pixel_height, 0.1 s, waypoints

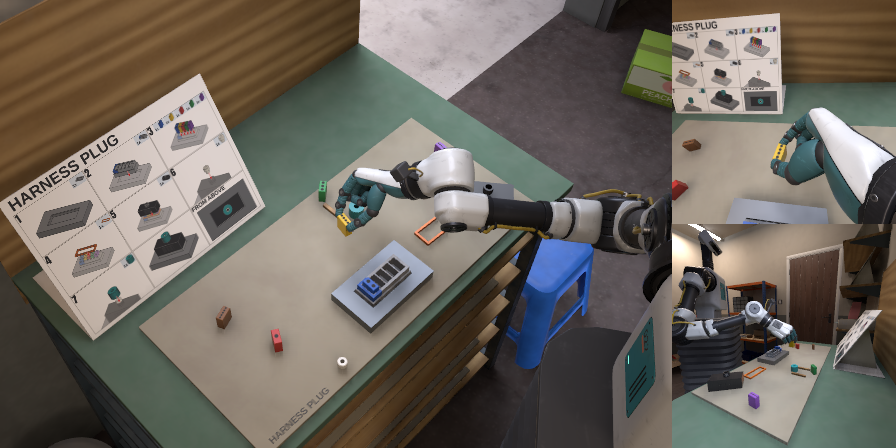R 29 1127 851, -53 77 -36, -56 0 83, 13, tips 16 27 124, 15 64 125, 7 45 62, -10 43 56, -22 42 51. Base. Camera 1247, 1 80 60, 100 -1 0

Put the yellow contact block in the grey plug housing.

R346216123500500500487t501520494i503480493m500499501r500500500l501499500 B396480585
